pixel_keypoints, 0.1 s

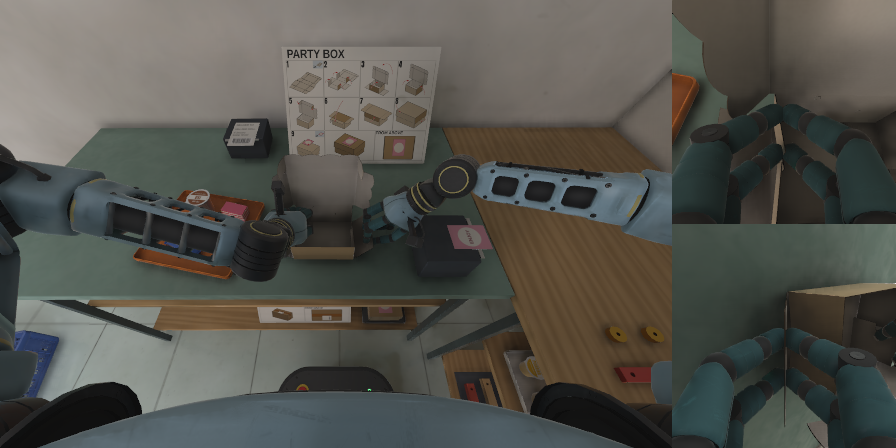R 77 21 558, -59 47 66, -81 -34 -48, 0, tips 18 -4 131, 19 7 130, -19 6 130, -19 -4 130. L -90 -13 555, 8 -23 97, 100 -2 -9, 0, tips 19 6 131, 19 -7 131, -19 -7 131, -19 6 131. Base. Head 0 54. Camera 511, 0 -58 -81

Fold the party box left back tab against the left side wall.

R573472499535514500529510500t500514493i500480489m500480488r500518490 L442506497t500497499i500503499m500506498r500493497 B500500500 E501500
